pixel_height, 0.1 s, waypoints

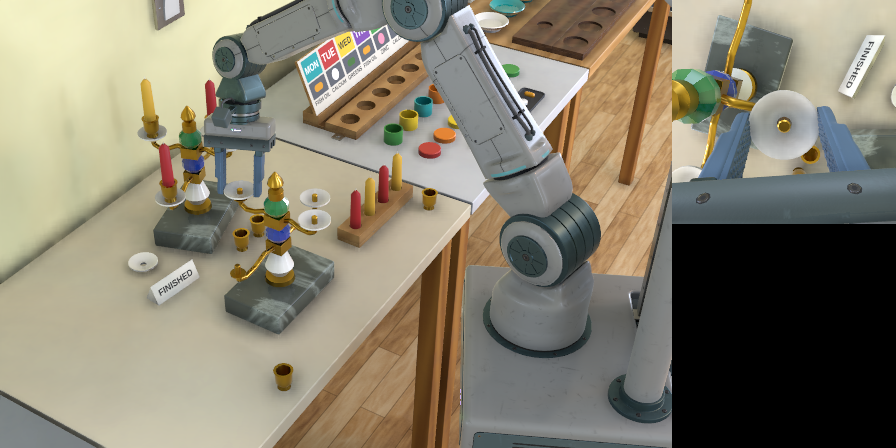R -167 949 1367, -4 96 -27, -99 0 16, 51. Base. Camera 1153, 0 60 80, 100 1 0

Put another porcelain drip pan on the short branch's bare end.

R239189199502501500497 B500500501
